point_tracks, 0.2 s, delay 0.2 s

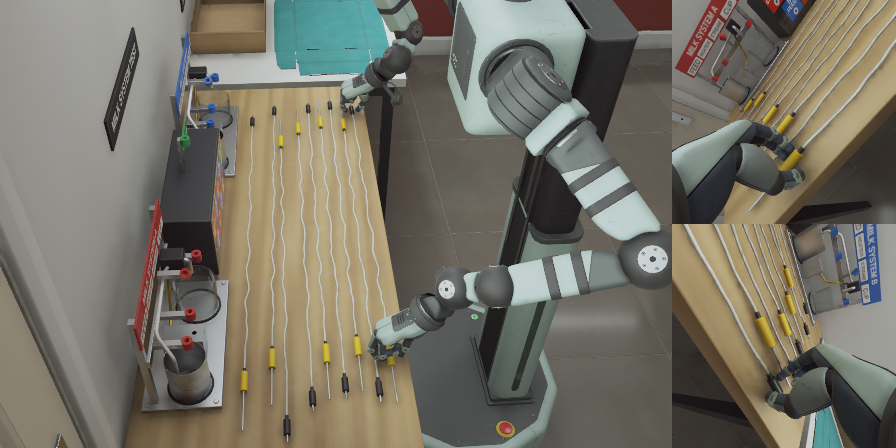R 42 -301 1831, -5 46 89, -100 4 -8, 9, tips 12 25 104, 13 55 105, 5 37 61, -8 34 54. L 100 231 1260, 0 75 67, 100 -4 5, 21, tips 13 -22 104, 20 -56 105, 5 -56 105, -9 -34 55. Base. Camera 1039, 1 -73 -68
0: (354.8, 78.3, 1.725)
1: (356.6, 107.7, 1.832)
2: (345.8, 108.0, 1.830)
3: (0.012, 0.025, 0.104)
4: (0.013, 0.055, 0.105)
5: (0.005, 0.037, 0.061)
6: (-0.008, 0.034, 0.054)
10: (394.1, 306.8, 1.180)
11: (401.7, 350.6, 1.261)
12: (379.1, 351.8, 1.259)
13: (0.013, -0.022, 0.104)
14: (0.020, -0.056, 0.105)
15: (0.005, -0.056, 0.105)
16: (-0.009, -0.034, 0.055)
base: (0.000, 0.000, 0.000)

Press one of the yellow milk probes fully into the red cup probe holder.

0: (354.8, 78.4, 1.725)
1: (356.1, 107.8, 1.833)
2: (346.3, 108.0, 1.830)
3: (0.013, 0.027, 0.104)
4: (0.013, 0.053, 0.105)
5: (0.005, 0.037, 0.062)
6: (-0.008, 0.034, 0.055)
10: (393.8, 306.9, 1.181)
11: (399.2, 350.8, 1.261)
12: (381.3, 351.8, 1.260)
13: (0.013, -0.027, 0.104)
14: (0.020, -0.052, 0.105)
15: (0.005, -0.051, 0.105)
